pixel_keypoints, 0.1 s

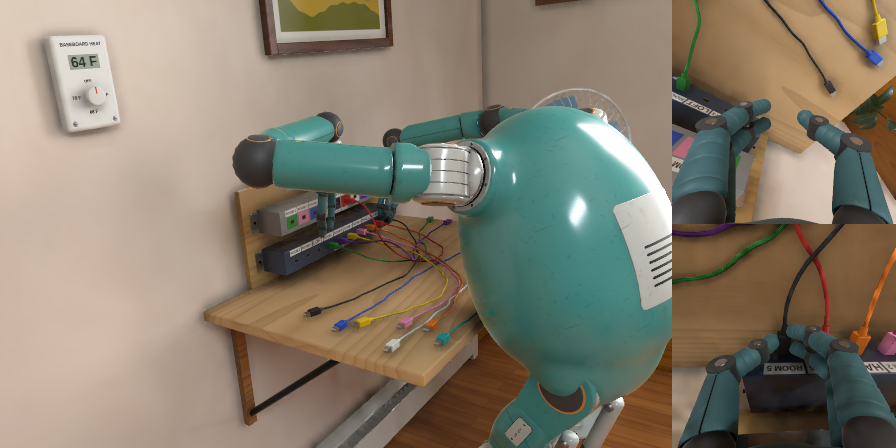R 164 -25 1787, -5 96 29, -52 23 -83, 8, tips 0 -14 145, 12 11 146, -12 13 147. L -28 7 1363, -3 95 31, -12 31 -94, 29, tips 0 24 145, 12 -22 146, -12 -22 147. Base. Camera 553, -9 -96 -27

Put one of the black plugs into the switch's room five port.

R552430502550485500547487505t500514494i500489495m500487495 L487431501485509499489498504t500501500i500499500m500500500 B500500500
